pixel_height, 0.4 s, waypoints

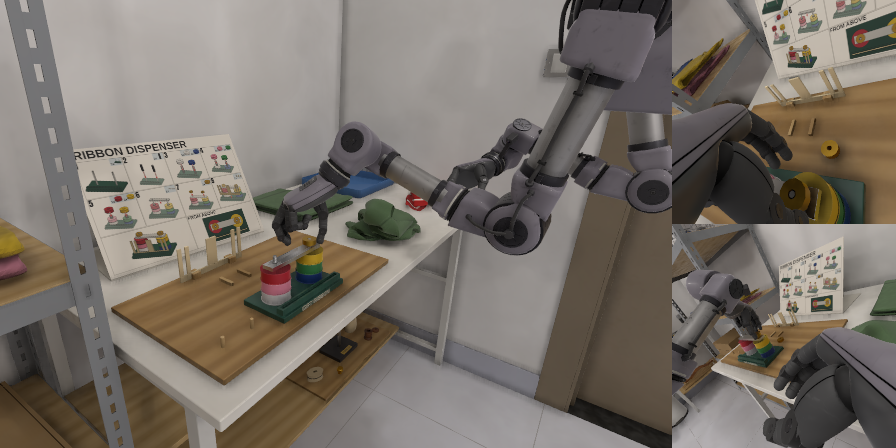R 322 262 911, -22 50 -84, -97 0 25, 29, tips 15 25 125, 22 69 126, 5 69 125, -13 70 122, -33 70 109. L -60 316 754, 0 100 0, 100 0 9, 51, tips 13 -11 124, 23 -77 126, 5 -77 125, -11 -40 66, -27 -37 60. Base. Camera 437, 1 35 94, 100 -3 0

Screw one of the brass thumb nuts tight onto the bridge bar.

R466195174t500500500i500500500m500499500r500500500l500500500 L301237120500500500484t503492500i500500500m500500500r500500500l500500500 B500500500
